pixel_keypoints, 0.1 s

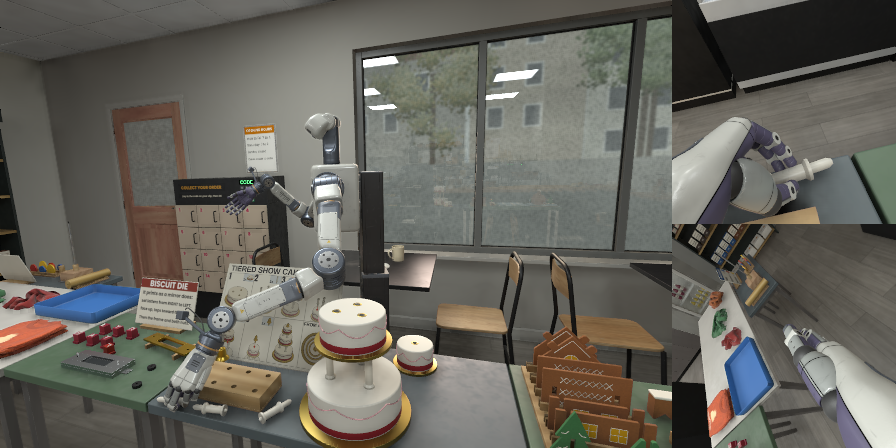R -544 -112 1773, -61 42 -67, -53 42 74, 30, tips 55 104 74, 27 143 97, 4 153 102, -17 145 98, -40 123 85. L -404 445 885, -36 87 34, 19 -29 94, 12, tips 15 -34 124, 24 -61 125, 6 -62 125, -10 -40 59, -21 -40 54. Base. Camera 588, -4 -99 -16

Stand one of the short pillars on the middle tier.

R412453500395464503392468497t500500500i499500500m500500500r500500500l500499501 L352696496344743490339752503t502486496i499507498m499506497r500499498l500500499 B500500500
